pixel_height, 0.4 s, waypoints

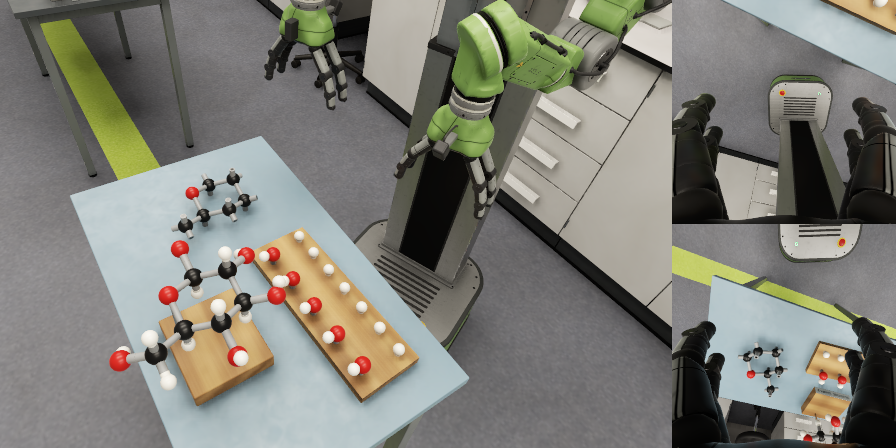R -20 479 804, 0 100 0, 81 0 -58, 126, tips 18 -74 147, 18 74 147, -18 74 147, -18 -74 147. L 221 519 586, 0 100 0, -81 0 58, 126, tips 18 74 147, 18 -74 147, -18 -74 147, -18 74 147. Base. Camera 716, 6 73 68, 100 -8 0

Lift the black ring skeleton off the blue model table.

R305083238 L443184197 B506497486
